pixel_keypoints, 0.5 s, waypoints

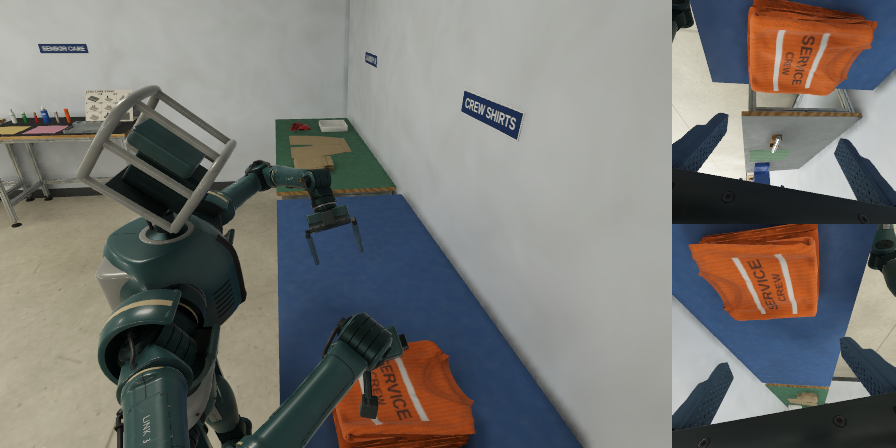R 58 247 720, 9 41 91, -96 27 -2, 110. L 6 80 1026, 27 96 -11, 96 -27 2, 110. Base. Camera 1756, 1 -88 -47

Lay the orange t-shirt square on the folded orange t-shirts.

R494680466532680474463705469 L468470487502528489454544484 B500500500
